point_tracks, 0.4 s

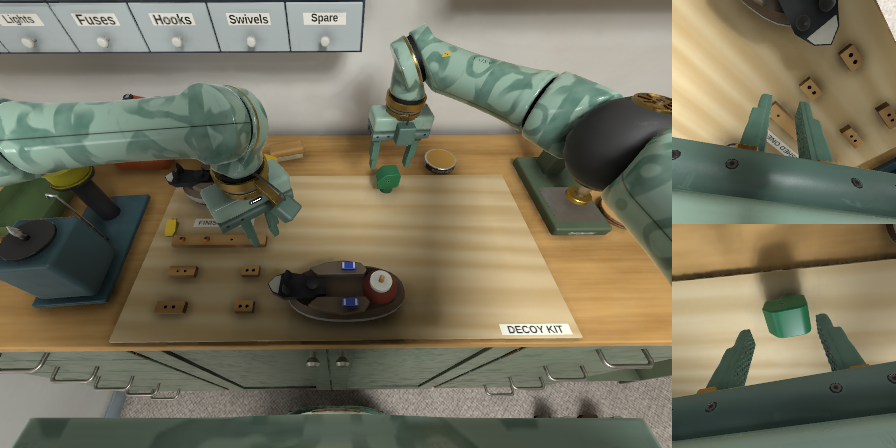R 116 -135 614, -4 59 81, 99 -8 12, 63. L -121 15 475, 0 59 81, -81 47 -34, 25. Base. Head 0 54. Camera 511, 0 -59 -81
0: (401.7, 109.7, 0.517)
1: (369.9, 161.6, 0.609)
2: (407.3, 159.3, 0.619)
10: (244.2, 181.6, 0.378)
11: (250.2, 238.8, 0.467)
12: (274.6, 225.7, 0.483)
base: (0.000, 0.000, 0.000)
head: (0.001, 0.941)

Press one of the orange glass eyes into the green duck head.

0: (401.6, 109.8, 0.517)
1: (369.9, 161.6, 0.609)
2: (407.3, 159.3, 0.619)
10: (205.7, 175.5, 0.401)
11: (222.8, 235.3, 0.485)
12: (237.8, 215.8, 0.510)
head: (0.003, 0.942)
